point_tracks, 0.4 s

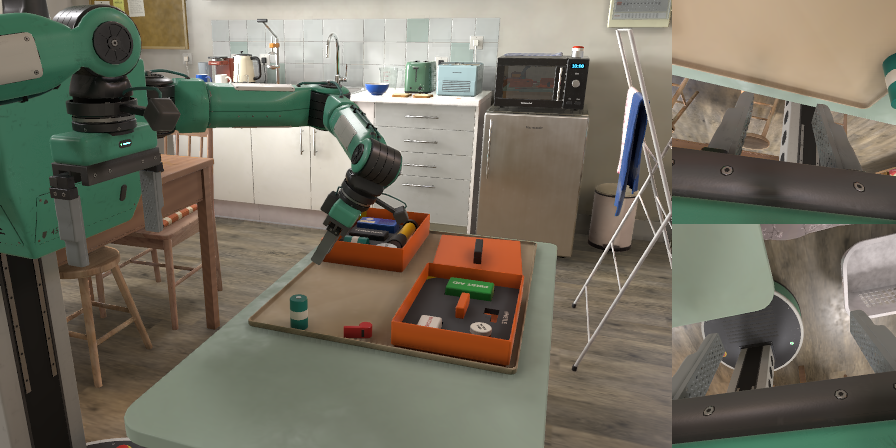R -244 14 664, 0 95 31, -38 29 -88, 110. L -25 53 1145, -47 79 40, -26 31 -92, 52. Base. Camera 510, 0 -95 -31
0: (104.6, 128.4, 0.626)
1: (155.1, 219.2, 0.721)
2: (72.9, 255.0, 0.606)
10: (351.9, 200.7, 1.097)
11: (316.5, 257.2, 1.112)
12: (326.8, 244.2, 1.178)
base: (0.000, 0.000, 0.000)

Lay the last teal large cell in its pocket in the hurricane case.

0: (104.4, 128.4, 0.626)
1: (154.9, 219.1, 0.720)
2: (72.7, 255.0, 0.606)
10: (357.1, 231.0, 1.022)
11: (303.2, 278.3, 1.033)
12: (313.9, 263.3, 1.099)
